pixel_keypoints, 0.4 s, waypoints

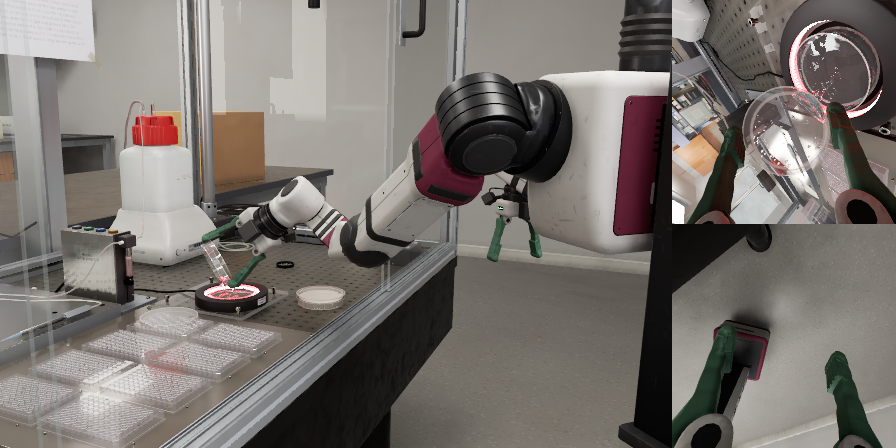R 396 66 1378, -1 98 19, 94 -6 35, 100. L -223 70 1228, -75 56 35, 52 83 -20, 91. Camera 391, 1 -98 -19

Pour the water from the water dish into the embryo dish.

R680463500 L444513508400584501386513506
